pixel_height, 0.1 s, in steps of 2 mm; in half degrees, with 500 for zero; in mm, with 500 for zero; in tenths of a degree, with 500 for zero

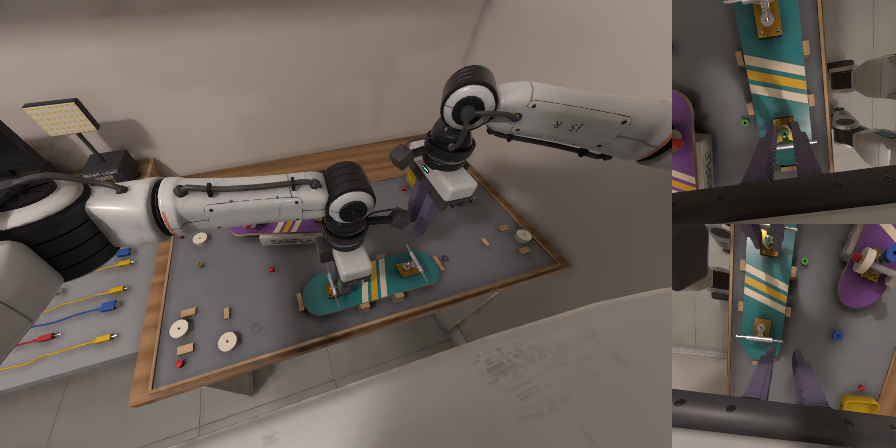R 167 403 316, 0 100 0, -26 0 97, 26. L 13 476 221, 0 100 0, 28 0 -96, 22. Base. Camera 1349, 0 79 62, 100 0 0

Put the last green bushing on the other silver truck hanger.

R412224472500496500504 L341278441500500500500 B500500500
